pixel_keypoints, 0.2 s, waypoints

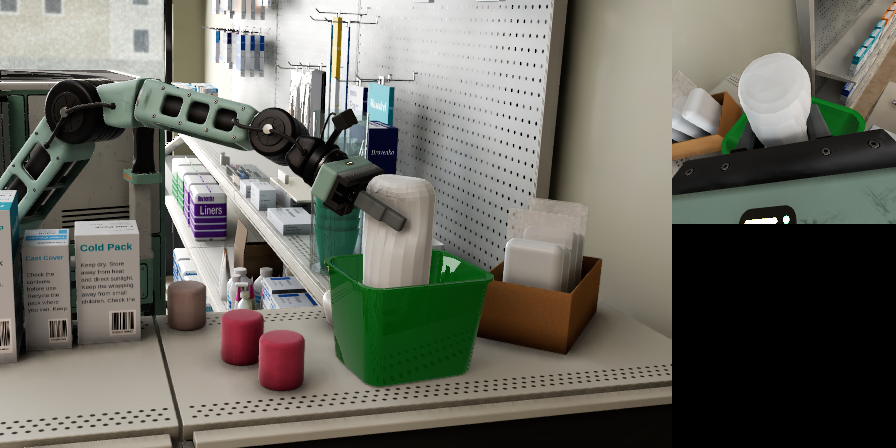R 93 -9 1180, 78 53 -33, -48 18 -85, 39. Camera 477, 4 -97 -23

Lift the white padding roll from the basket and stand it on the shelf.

R498414499575474497558485500
